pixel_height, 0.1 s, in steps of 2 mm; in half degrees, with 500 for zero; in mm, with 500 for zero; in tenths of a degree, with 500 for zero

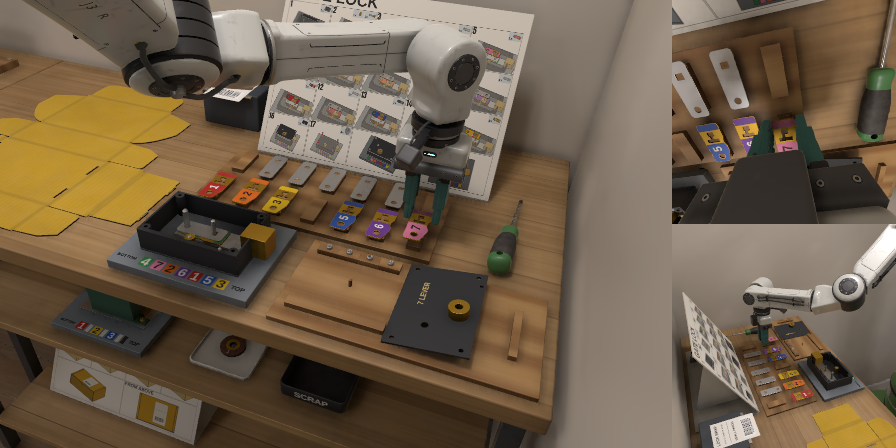R 147 474 676, 0 100 0, 94 0 -35, 31. Base. Camera 1368, 2 60 80, 100 -4 0

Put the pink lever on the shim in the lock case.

R417187467500509500470
